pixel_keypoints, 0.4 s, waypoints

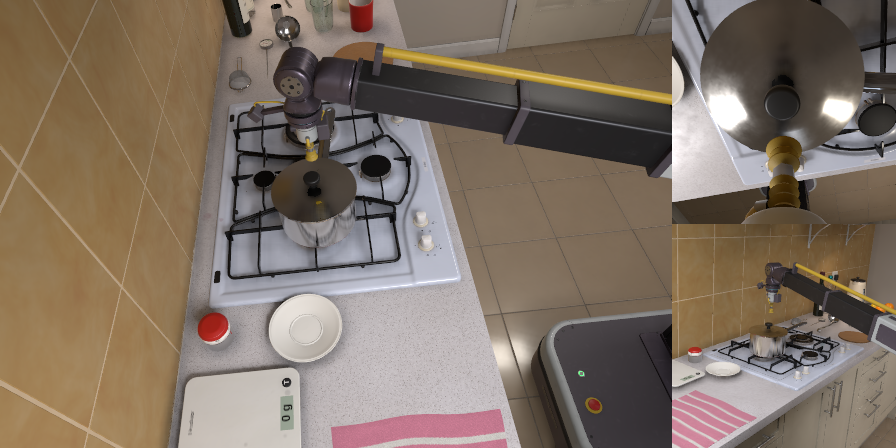R -48 -132 956, 9 61 79, -7 -79 61, 40. Camera 1810, -9 -61 -79

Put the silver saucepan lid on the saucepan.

R475295460
